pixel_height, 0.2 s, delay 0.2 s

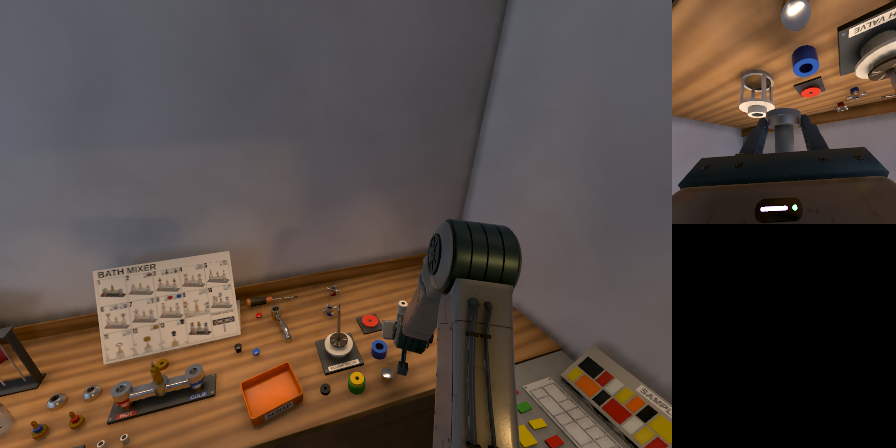R 190 686 656, 8 68 73, -99 0 11, 47. Base. Camera 838, 0 45 89, 100 0 0

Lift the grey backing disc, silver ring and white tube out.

R419349075500514500490 B500500500
